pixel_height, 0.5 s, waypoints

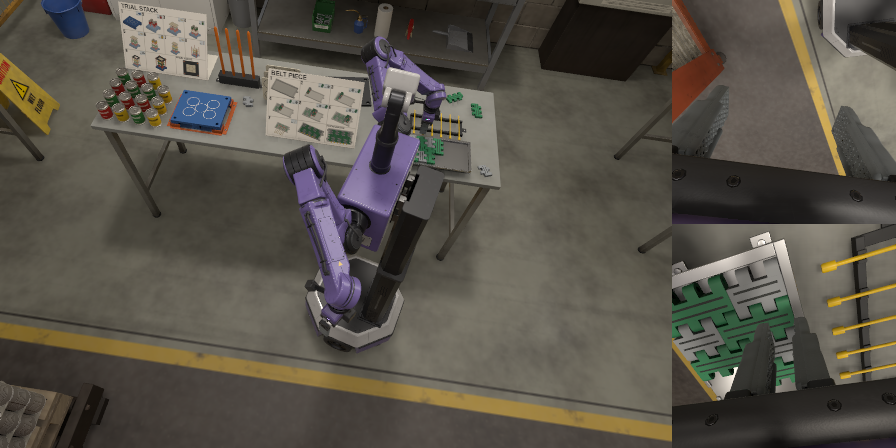R 496 1413 1341, 1 100 0, 23 0 97, 20. L 82 1169 375, 0 100 0, 64 0 77, 94. Base. Camera 1525, 6 86 50, 100 -7 0

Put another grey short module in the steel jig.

R397121090500511501500 L336317356500500500500 B500500500
